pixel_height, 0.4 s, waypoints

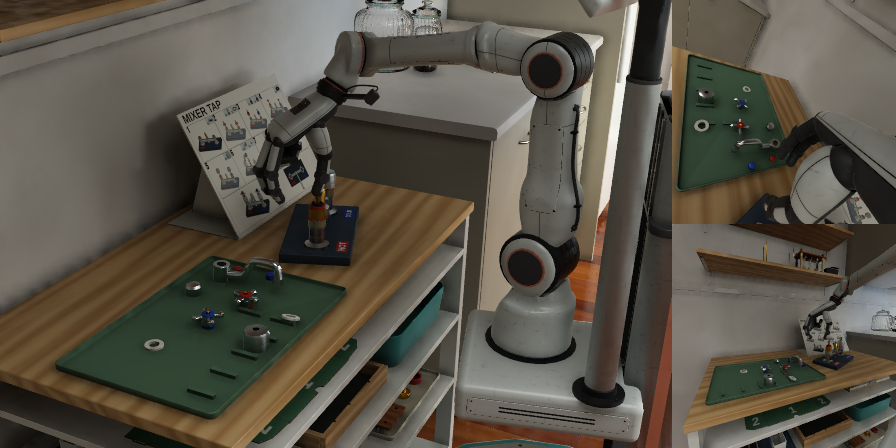R -68 679 1733, 1 100 0, -94 1 -35, 59, tips 21 27 177, 34 107 178, 9 107 178, -14 57 94, -30 55 85. Base. Camera 857, 1 40 92, 100 -1 0

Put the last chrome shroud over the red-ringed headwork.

R276235150500532501500t500500500m500500500r500500500l500500500 B500500500
